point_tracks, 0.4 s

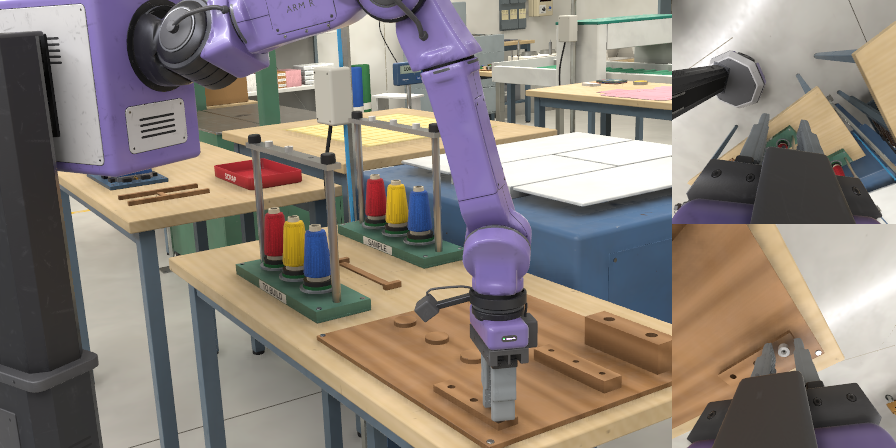R 206 228 1115, 5 97 25, 10 24 -96, 29. L -463 -243 1754, 6 97 25, 36 -25 90, 41. Base. Camera 534, -6 -97 -25
0: (496.9, 313.7, 1.085)
1: (492.2, 394.3, 1.138)
2: (503.1, 411.4, 1.091)
10: (95.4, 40.1, 1.725)
11: (112.3, 99.4, 1.782)
12: (93.9, 103.3, 1.727)
base: (0.000, 0.000, 0.000)

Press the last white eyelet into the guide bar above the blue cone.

0: (497.0, 313.9, 1.085)
1: (495.5, 399.4, 1.124)
2: (499.9, 406.4, 1.105)
10: (95.5, 40.0, 1.725)
11: (112.4, 99.3, 1.782)
12: (94.0, 103.3, 1.727)
